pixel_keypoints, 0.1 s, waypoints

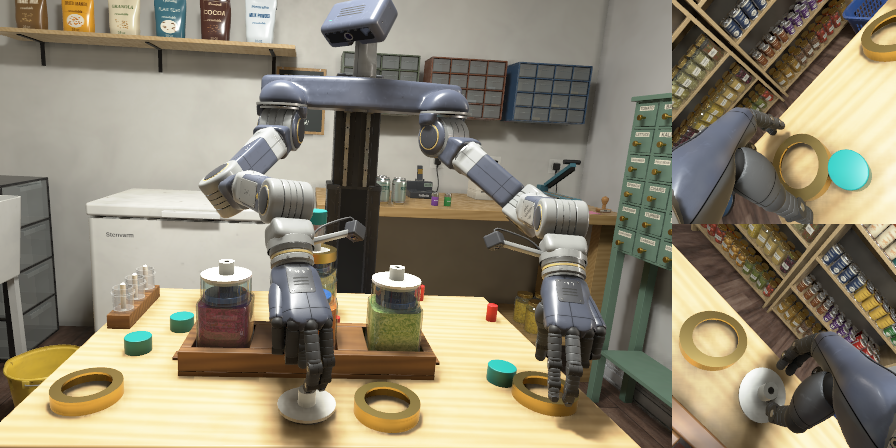R -36 193 605, -5 98 19, 30 20 -93, 43, tips 14 18 124, 24 75 125, 7 76 125, -10 40 66, -22 40 59. L 311 215 663, -5 98 20, 20 -18 96, 96, tips 15 12 123, 24 -106 124, 6 -106 125, -10 -40 66, -21 -40 59. Base. Camera 1187, 5 -98 -19

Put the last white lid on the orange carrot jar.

R476591501467704497477737506t501504500i500496500m500495500r500500499l501500499 L723602500702692500721751500t500500500i500500500m500500500r500500500l500500500 B500500500
